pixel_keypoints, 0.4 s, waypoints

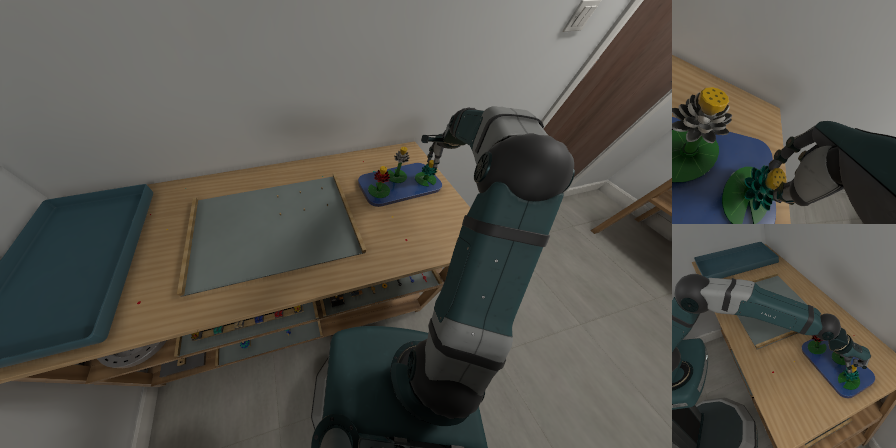R 353 -226 814, 0 60 80, 27 -77 58, 1, tips 5 36 125, 28 59 125, 7 45 69. Camera 616, 0 -61 -80

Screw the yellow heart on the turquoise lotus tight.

R608360500595408504595405496t514510496i493490496m500500499
